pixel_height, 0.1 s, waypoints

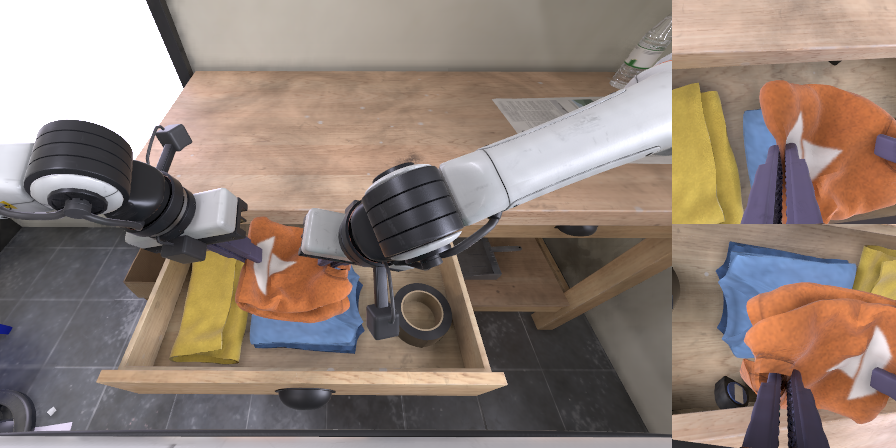R -12 396 238, -27 89 38, -96 -29 1, 8. L -139 396 246, 27 93 26, 96 -27 -1, 5. Base. Head 0 52. Camera 590, 0 79 62, 100 0 0

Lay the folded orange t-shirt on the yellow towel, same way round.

R328268164500501500499 L255264164501500501495 B500500500 E504500
